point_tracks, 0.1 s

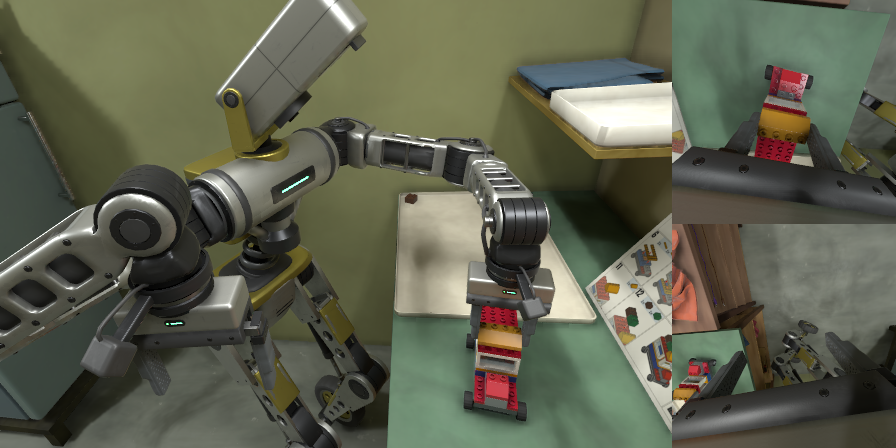R -133 168 413, 10 86 50, -99 8 7, 110. L 261 174 605, 10 85 51, -95 -8 31, 62. Base. Camera 609, -10 -86 -51
0: (179.2, 292.6, 0.353)
1: (271.8, 374.0, 0.409)
2: (155.4, 380.1, 0.417)
10: (508.8, 272.9, 0.543)
11: (471.3, 327.9, 0.618)
12: (527.3, 336.5, 0.592)
base: (0.000, 0.000, 0.000)

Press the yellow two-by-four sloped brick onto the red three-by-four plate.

0: (179.0, 292.7, 0.353)
1: (271.7, 374.1, 0.409)
2: (155.4, 380.2, 0.417)
10: (509.1, 274.3, 0.543)
11: (475.1, 329.8, 0.616)
12: (524.4, 337.3, 0.593)
